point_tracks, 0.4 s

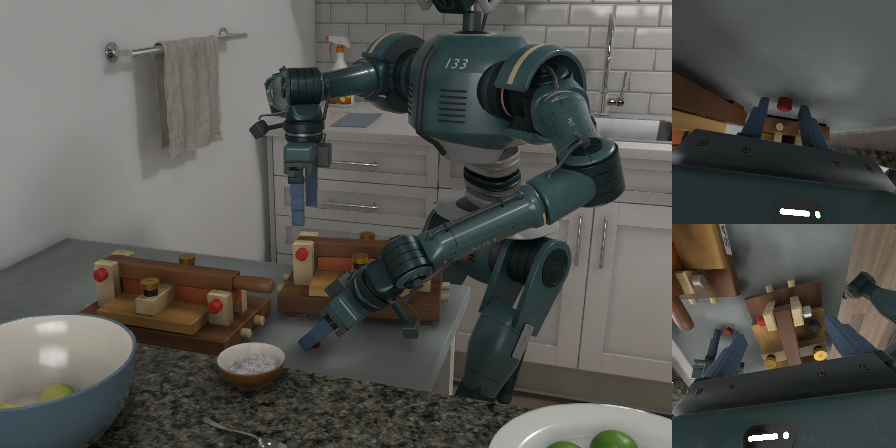R -53 -27 1285, 0 95 31, 15 -30 94, 110. L -32 173 1158, -63 58 53, -45 28 -85, 41. Base. Camera 543, -1 -95 -31
0: (303.0, 138.9, 1.249)
1: (296.7, 218.6, 1.224)
2: (311.0, 197.3, 1.346)
10: (364.4, 293.5, 1.095)
11: (304.9, 342.3, 1.132)
12: (323.6, 326.2, 1.184)
base: (0.000, 0.000, 0.000)

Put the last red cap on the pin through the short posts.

0: (302.9, 138.9, 1.248)
1: (296.7, 218.7, 1.224)
2: (311.0, 197.2, 1.346)
10: (364.6, 293.3, 1.095)
11: (311.3, 336.9, 1.149)
12: (317.7, 331.2, 1.167)
